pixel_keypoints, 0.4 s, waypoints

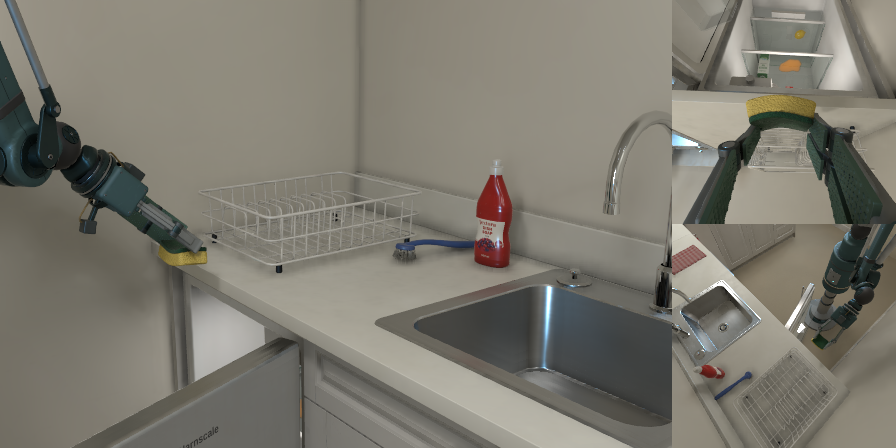R -303 26 1522, 59 53 61, -62 -19 76, 73. Camera 1406, 0 -97 -25

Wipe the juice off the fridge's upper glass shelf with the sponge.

R301470500356528502335513499
